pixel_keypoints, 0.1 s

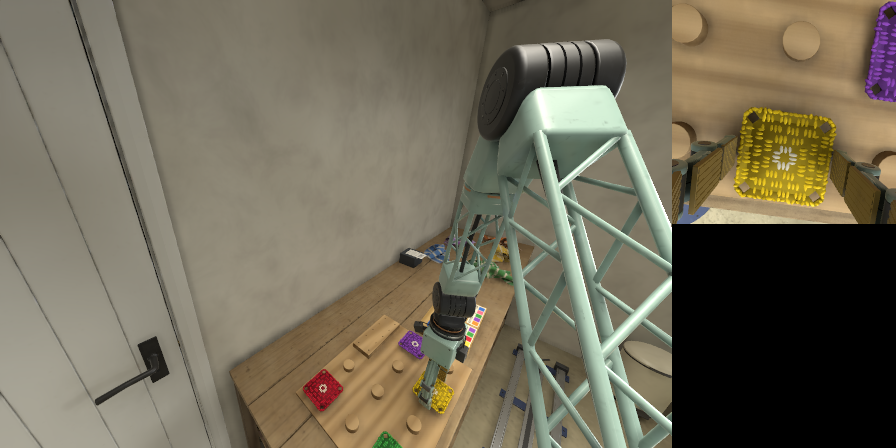R 311 517 712, 0 94 34, 71 -24 66, 105. Base. Camera 776, 0 -94 -34

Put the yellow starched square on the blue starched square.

R602699500588761505603723495 B500500500
